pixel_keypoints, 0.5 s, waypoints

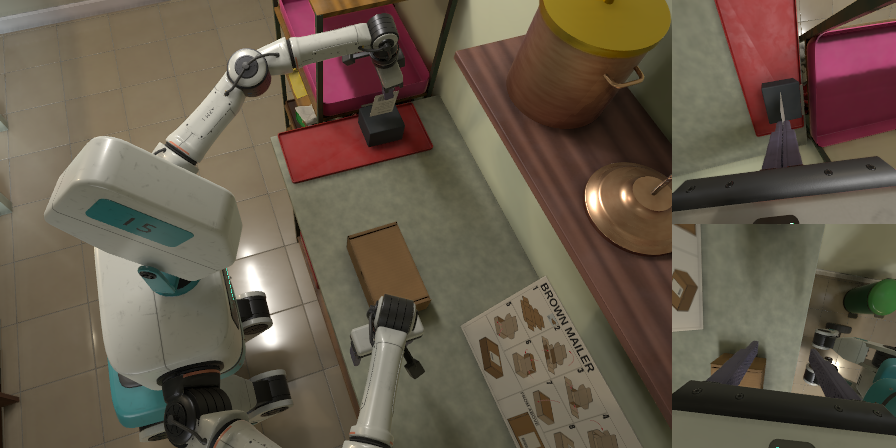R 91 269 1057, -3 45 89, -95 28 -17, 94. L 138 -347 1330, 15 26 95, -30 -91 30, 0. Base. Camera 1215, 2 -45 -89

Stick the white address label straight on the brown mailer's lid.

R548666500566675500516701500 L550320459552350462555355464 B500500500
